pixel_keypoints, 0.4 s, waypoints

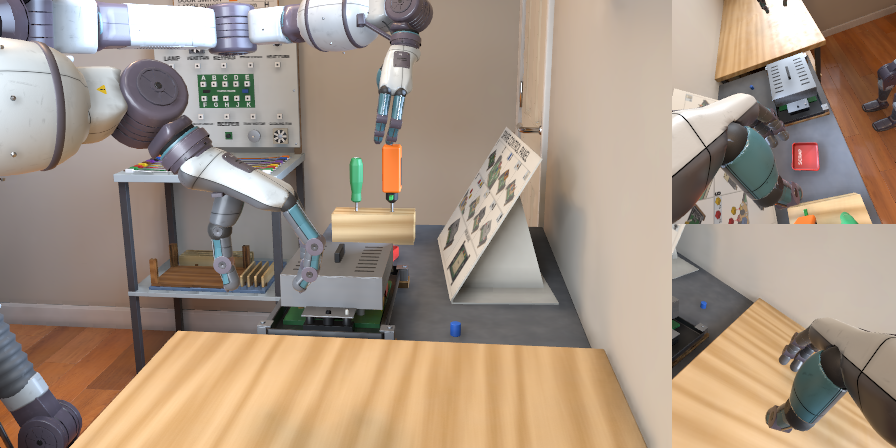R -87 63 942, 9 97 24, 98 -5 -17, 70, tips 22 13 153, 34 103 155, 9 103 154. L 100 -206 1601, -16 85 51, -2 -51 86, 70, tips 21 -13 153, 34 -104 155, 9 -103 155. Base. Camera 448, -2 -97 -25

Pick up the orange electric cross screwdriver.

R419433500393576501467571500t500499500i500500500m500500500 L558256580559334563555341557t500500500i500501500m500500500 B500500500
